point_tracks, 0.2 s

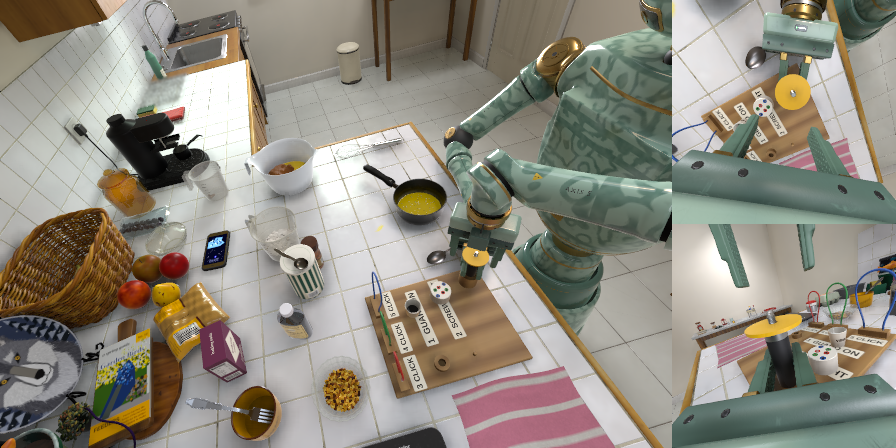R 318 113 718, -36 75 -56, -92 -18 35, 23. L 285 64 632, 16 65 75, 87 26 -41, 69. Base. Camera 736, -16 -64 -75
0: (475.7, 232.0, 0.785)
1: (480.2, 273.1, 0.710)
2: (460.7, 268.8, 0.725)
10: (484.6, 215.6, 0.542)
11: (496.0, 260.7, 0.614)
12: (450.6, 247.8, 0.650)
base: (0.000, 0.000, 0.000)

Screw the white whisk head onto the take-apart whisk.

0: (475.6, 232.1, 0.785)
1: (474.9, 272.1, 0.715)
2: (465.7, 270.1, 0.722)
10: (470.3, 229.0, 0.554)
11: (483.1, 271.9, 0.625)
12: (439.2, 258.6, 0.661)
